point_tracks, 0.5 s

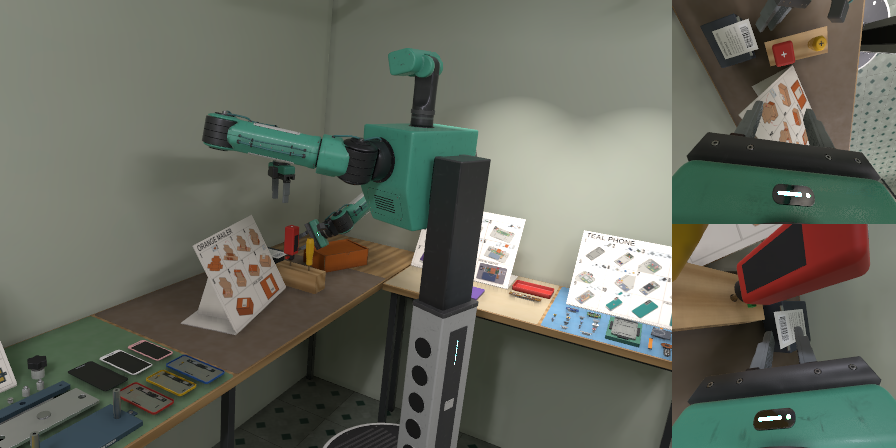R -160 83 2191, -88 44 17, -44 -90 3, 30. L -201 -96 2015, -7 96 26, 60 25 -76, 60. Base. Camera 801, 7 -96 -26
0: (321.2, 230.8, 2.171)
1: (297.1, 249.9, 2.190)
2: (291.5, 238.4, 2.192)
10: (280.7, 163.4, 1.984)
11: (285.2, 198.8, 1.985)
12: (273.5, 194.0, 2.046)
base: (0.000, 0.000, 0.000)

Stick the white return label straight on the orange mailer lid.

0: (313.7, 241.2, 2.199)
1: (288.6, 258.0, 2.220)
2: (283.9, 246.3, 2.219)
